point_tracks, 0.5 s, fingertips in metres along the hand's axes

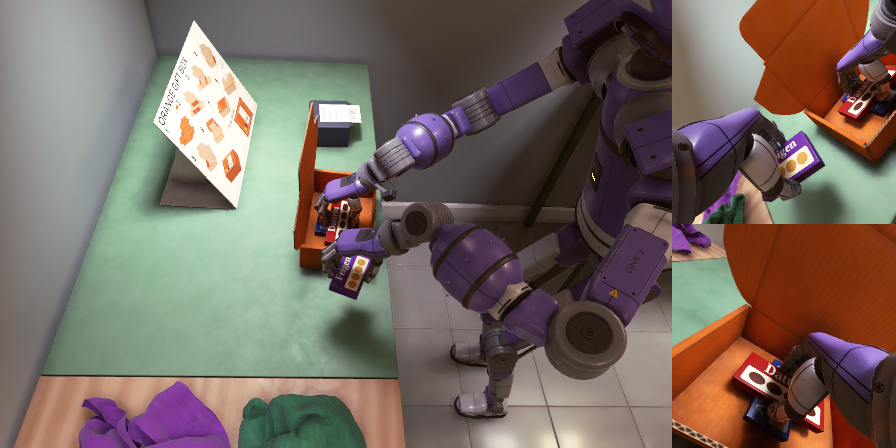R 4 -7 1224, -8 70 71, -99 -13 1, 45, tips 16 13 125, 21 74 125, 4 74 125, -13 74 122. L 30 92 1007, -16 72 68, 93 34 -14, 53, tips 15 -11 124, 21 -79 125, 4 -80 125, -13 -79 121. Base. Camera 1773, 6 -64 -77
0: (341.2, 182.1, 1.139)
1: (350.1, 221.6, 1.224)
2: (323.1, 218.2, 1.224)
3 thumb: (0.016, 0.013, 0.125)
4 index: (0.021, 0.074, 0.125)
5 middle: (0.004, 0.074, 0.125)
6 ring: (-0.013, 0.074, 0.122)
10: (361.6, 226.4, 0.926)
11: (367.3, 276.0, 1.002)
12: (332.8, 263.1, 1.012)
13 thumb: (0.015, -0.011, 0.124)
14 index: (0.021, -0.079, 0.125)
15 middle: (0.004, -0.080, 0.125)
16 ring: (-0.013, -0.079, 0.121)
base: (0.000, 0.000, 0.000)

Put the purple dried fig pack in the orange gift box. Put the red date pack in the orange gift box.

0: (341.6, 182.4, 1.139)
1: (351.8, 222.0, 1.224)
2: (322.2, 218.3, 1.225)
3 thumb: (0.016, 0.010, 0.125)
4 index: (0.021, 0.078, 0.126)
5 middle: (0.004, 0.077, 0.126)
6 ring: (-0.013, 0.078, 0.122)
10: (361.7, 226.5, 0.926)
11: (363.8, 274.8, 1.003)
12: (336.4, 264.5, 1.011)
13 thumb: (0.015, -0.027, 0.122)
14 index: (0.021, -0.070, 0.124)
15 middle: (0.004, -0.076, 0.124)
16 ring: (-0.012, -0.077, 0.121)
